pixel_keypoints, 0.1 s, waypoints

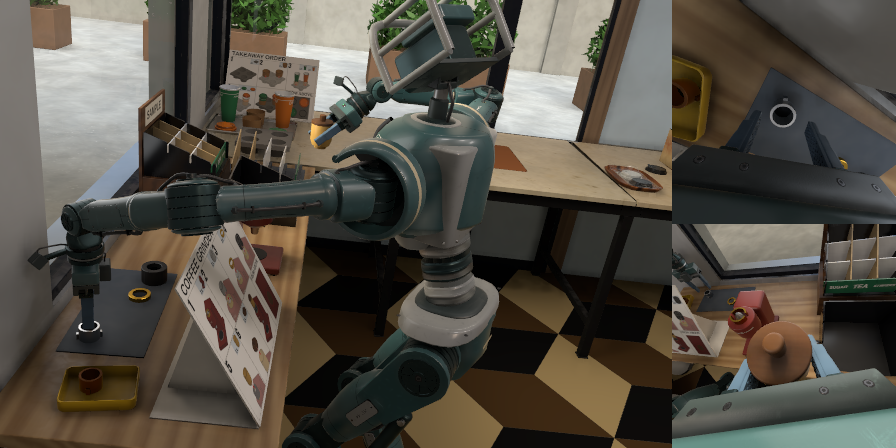R -52 -234 1712, -81 59 4, -27 -42 87, 57. L -492 175 1272, -12 90 41, -32 -43 84, 62. Base. Camera 794, 11 -91 -41

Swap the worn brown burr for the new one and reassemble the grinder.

R516328499482374504477363496 L250565507 B500500500
